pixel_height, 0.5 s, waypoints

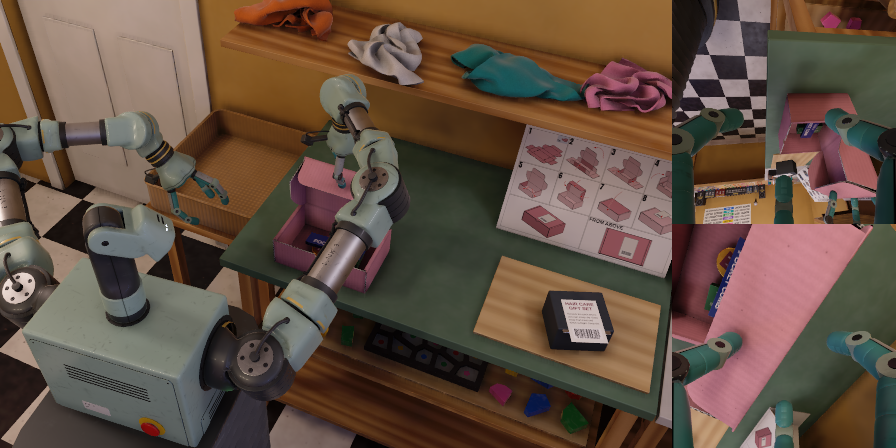R 50 1005 1241, 10 97 21, 40 -24 89, 85, tips 0 -50 147, 44 25 147, -44 26 147. L -278 1063 1171, 58 81 -9, -12 20 97, 82, tips 0 49 147, 42 -24 147, -43 -25 147. Base. Camera 1237, 1 69 72, 100 -2 0

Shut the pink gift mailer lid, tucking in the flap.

R348172220493501503472t500514500i487493500m513492500 L208203174500500500501t500500500i501500500m500500500 B500500500
